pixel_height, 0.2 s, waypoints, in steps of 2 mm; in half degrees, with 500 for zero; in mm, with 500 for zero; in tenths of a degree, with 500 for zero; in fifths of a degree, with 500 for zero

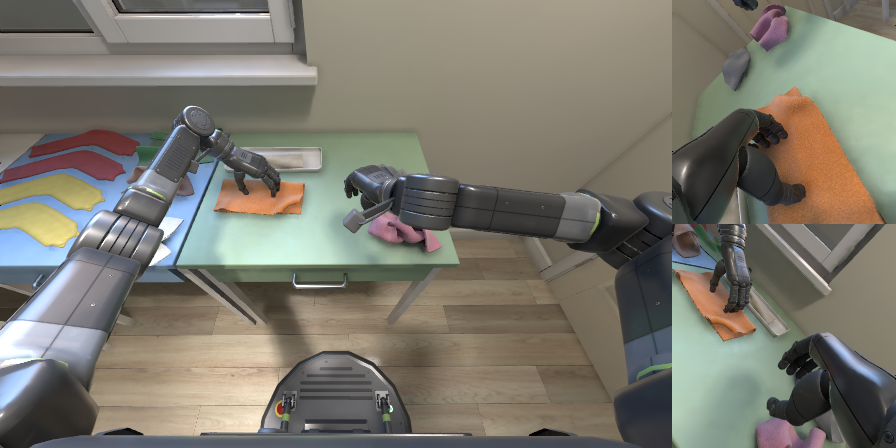R 48 409 345, -12 96 24, -40 -26 88, 41, tips 15 19 124, 21 75 125, 4 75 125, -12 75 122, -28 77 109. L -223 510 474, -1 100 1, -100 -1 4, 66, tips 15 -6 125, 21 -87 126, 4 -87 126, -12 -88 121, -27 -87 110. Base. Head 0 48. Camera 1291, 0 82 58, 100 0 0

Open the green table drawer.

R356202441500500500499t500500500i500500500m500500500r500500500l500501500 L259192389500500500493t500492500i500503500m500502500r500506500l500503499 B500500500 E501500
